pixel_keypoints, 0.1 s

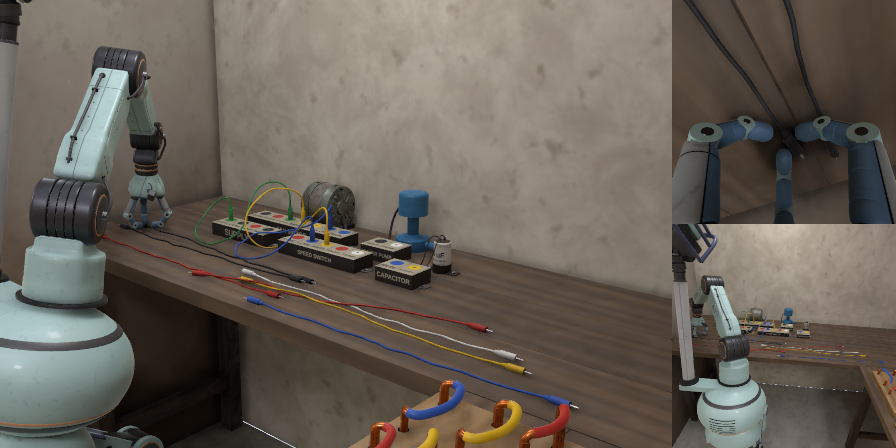R -510 8 2092, -8 95 32, -99 -12 12, 28, tips 0 -22 132, 19 11 132, -19 11 133. Base. Camera 560, -1 -96 -26

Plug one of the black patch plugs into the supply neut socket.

R311442501321507501302504501t500499501i500501500m499501500
